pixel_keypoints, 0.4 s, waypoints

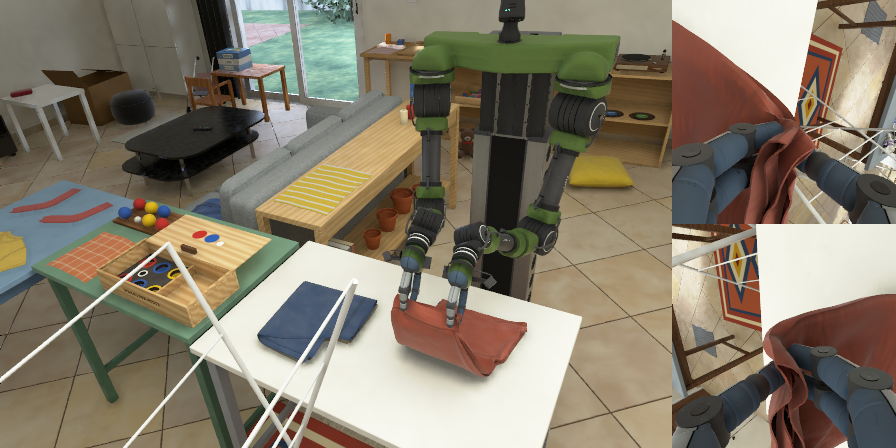R 175 206 1293, -20 98 -7, 39 14 91, 0, tips 0 -5 145, 12 10 148, -12 11 148. L 281 238 1232, -22 97 -12, -38 -20 -90, 0, tips 0 8 143, 12 -9 145, -12 -9 145. Base. Camera 1852, -9 -85 -52

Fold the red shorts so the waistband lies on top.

R579539507569607504571608504t500531480i500473485m500474486 L627557509617628508617628503t500489495i500508497m500509496
